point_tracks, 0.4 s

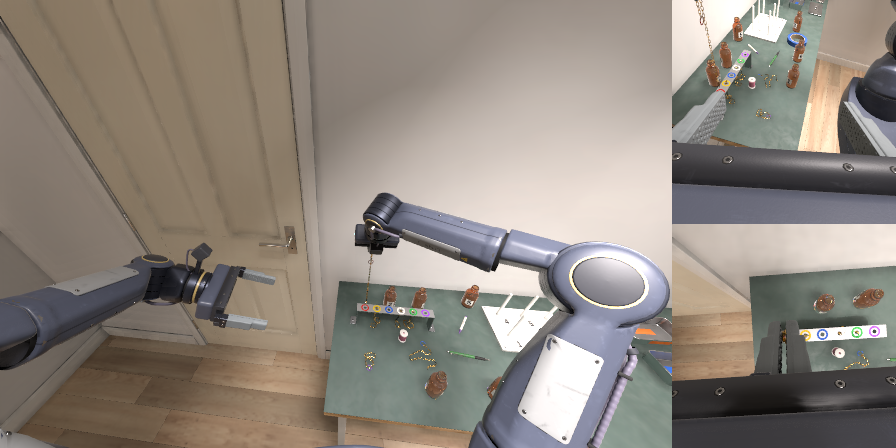R 111 74 678, 4 43 90, 100 5 -7, 4. L -155 168 494, 91 29 28, 10 51 -85, 110. Base. Camera 1609, 0 -82 -57
0: (376.4, 231.7, 0.570)
1: (367.5, 247.2, 0.679)
2: (375.6, 247.6, 0.677)
10: (206.3, 287.4, 0.461)
11: (259.0, 325.6, 0.439)
12: (269.2, 277.9, 0.550)
base: (0.000, 0.000, 0.000)

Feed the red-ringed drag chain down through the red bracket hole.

0: (376.4, 231.7, 0.570)
1: (368.1, 247.2, 0.679)
2: (374.9, 247.6, 0.678)
10: (206.2, 287.4, 0.461)
11: (258.9, 325.6, 0.439)
12: (269.2, 277.9, 0.550)
